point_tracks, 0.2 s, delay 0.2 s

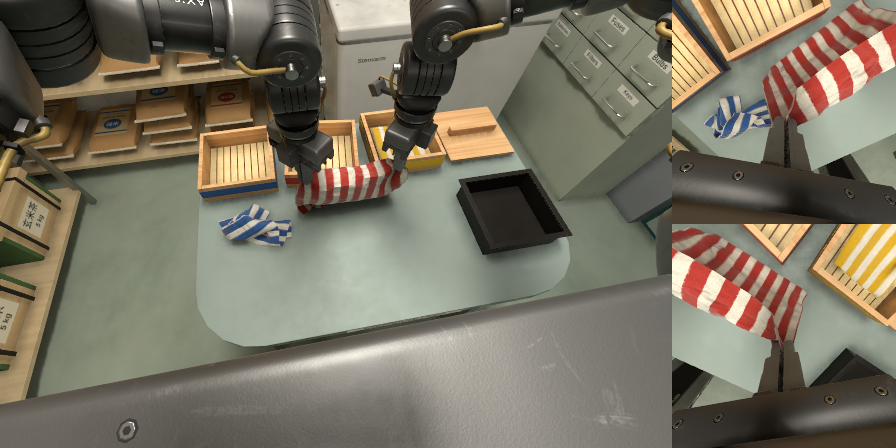R 132 -126 638, 0 49 87, 55 -73 41, 2. L -62 -96 621, 0 49 87, 81 51 -28, 3. Camera 681, 0 -49 -87
0: (411.4, 115.6, 0.533)
1: (396.3, 165.2, 0.634)
2: (401.4, 158.3, 0.643)
10: (297.9, 130.4, 0.516)
11: (308.6, 177.8, 0.618)
12: (299.8, 172.6, 0.624)

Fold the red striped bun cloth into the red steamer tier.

0: (414.3, 134.3, 0.535)
1: (399.0, 180.6, 0.635)
2: (403.6, 174.1, 0.644)
10: (301.2, 149.9, 0.518)
11: (310.8, 193.6, 0.620)
12: (303.0, 188.9, 0.625)
